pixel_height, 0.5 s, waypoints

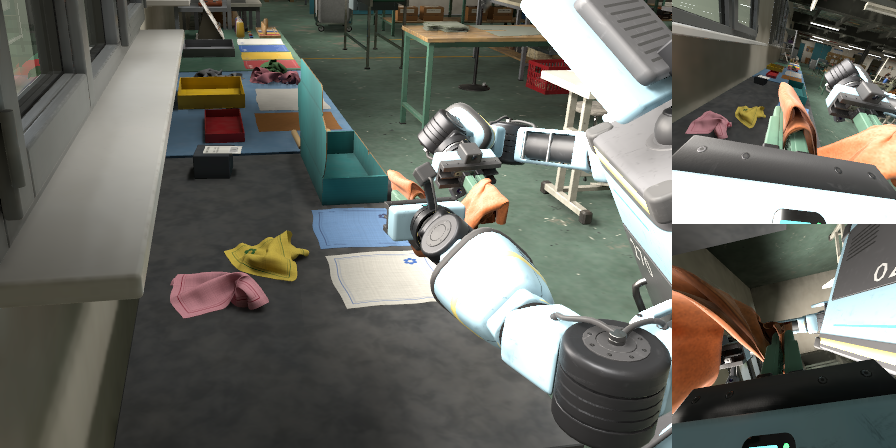R 262 418 1073, 26 30 -92, 96 0 28, 4. L 112 396 1032, -26 3 96, 96 1 26, 5. Base. Camera 710, 1 40 92, 100 -2 0

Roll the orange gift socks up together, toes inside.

R468252201501500500496 L398182339500500500502 B500500500
